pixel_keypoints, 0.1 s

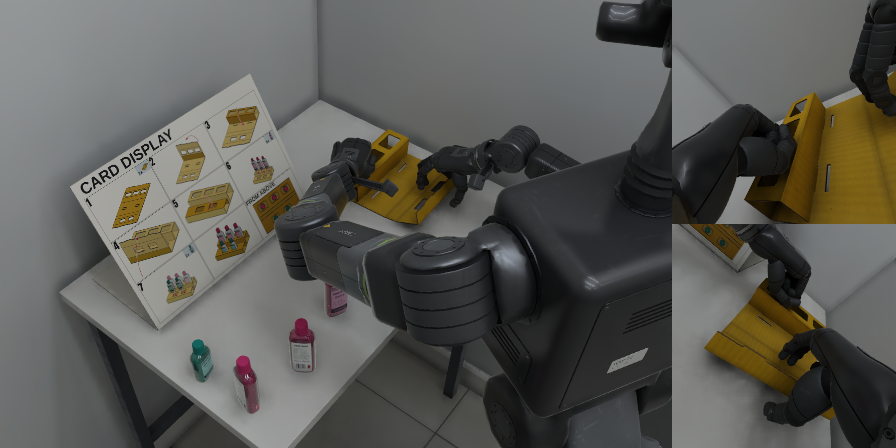R 214 -66 1524, -14 62 77, -79 -54 29, 60, tips 15 9 124, 24 84 125, 6 84 125, -9 40 66, -21 39 59. L 59 -116 1567, 14 27 95, -20 95 -24, 0, tips 34 -69 97, 21 -45 62, 6 -40 64, -10 -37 58, -22 -37 55. Base. Camera 1074, 0 -70 -71

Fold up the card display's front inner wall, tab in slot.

R617392502615464504586436501t501501500i500500500m500500500r500500500l500499499 L522399509525437508527424508t499516513i500501500m500500500r500501501l500500499 B500500500
